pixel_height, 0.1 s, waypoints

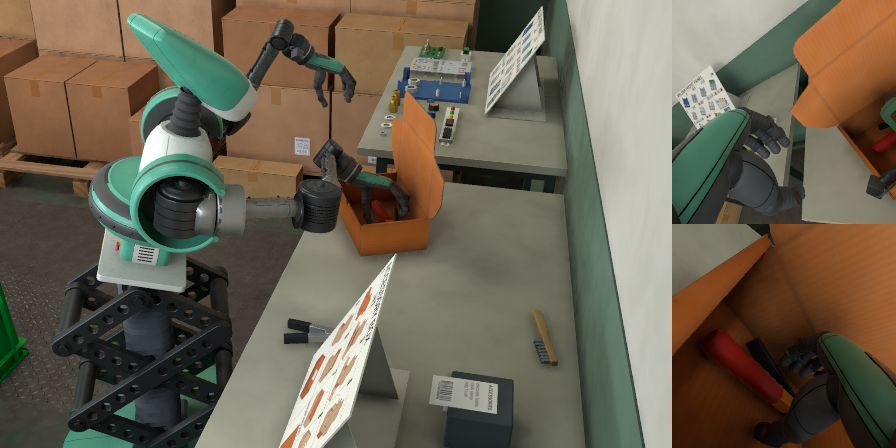R 149 963 1744, 30 89 -36, 95 -23 21, 71, tips 18 -1 124, 21 85 125, 4 85 125, -12 86 122, -28 87 109. L 12 719 1931, 18 98 2, -97 18 -19, 47, tips 15 -16 124, 21 -78 125, 4 -78 125, -12 -78 122, -28 -80 109. Base. Camera 993, 1 49 87, 100 -2 0

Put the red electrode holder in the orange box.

R387210047501501500502t503497500i500500500m500501500r500500500l500501500 L335098275500500500499t500500500i500500501m500500500r500500500l500500500 B500500500
